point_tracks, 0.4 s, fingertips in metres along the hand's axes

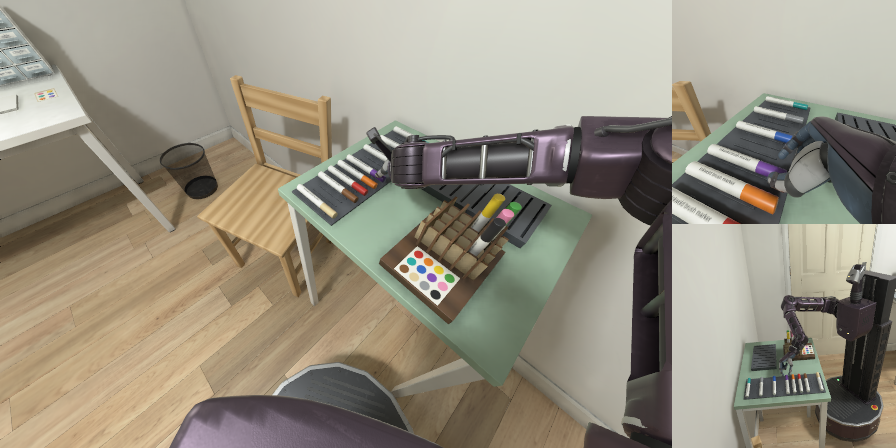R 113 -126 571, -40 16 90, 73 -54 42, 11, tips 13 23 104, 13 56 105, 6 37 62, -9 34 56, -18 33 50. Base. Camera 409, 0 -61 -79
0: (418.9, 147.8, 0.463)
1: (378.4, 172.9, 0.565)
2: (386.8, 167.1, 0.577)
3 thumb: (0.013, 0.023, 0.104)
4 index: (0.013, 0.056, 0.105)
5 middle: (0.006, 0.037, 0.062)
6 ring: (-0.009, 0.034, 0.056)
7 little: (-0.018, 0.033, 0.050)
base: (0.000, 0.000, 0.000)

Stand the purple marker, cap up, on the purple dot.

0: (416.2, 155.8, 0.477)
1: (377.2, 179.0, 0.578)
2: (385.4, 173.1, 0.591)
4 index: (0.013, 0.055, 0.105)
6 ring: (-0.009, 0.034, 0.055)
